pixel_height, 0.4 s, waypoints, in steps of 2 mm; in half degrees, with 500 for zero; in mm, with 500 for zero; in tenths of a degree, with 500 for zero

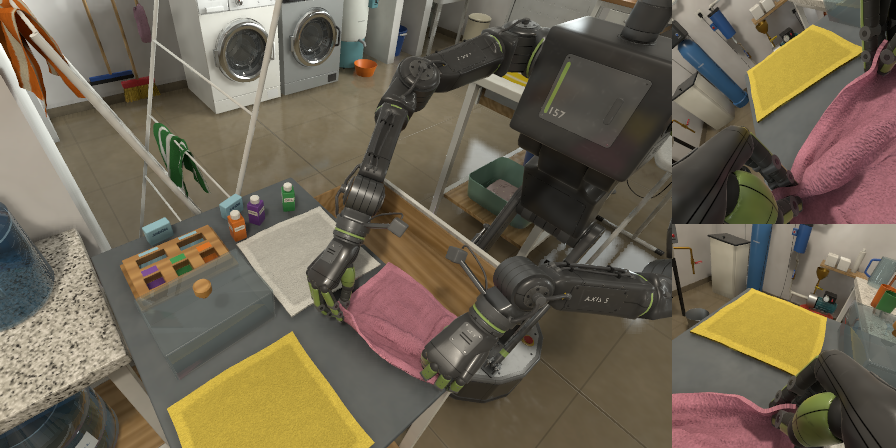R 44 601 382, 20 93 -32, -78 -5 -63, 0, tips 14 42 124, 22 52 126, 3 50 125, -12 47 122, -27 49 109. L 200 621 289, -7 100 5, 77 2 63, 0, tips 17 -31 124, 21 -46 124, 6 -44 124, -13 -47 122, -27 -49 109. Base. Camera 1495, 4 70 72, 100 -6 0

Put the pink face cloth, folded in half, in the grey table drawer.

R339312447t506537480i497476488m502489494r500500500l500500500 L427368435502500501500t503464483i497519490m499507496r500500500 B500500500
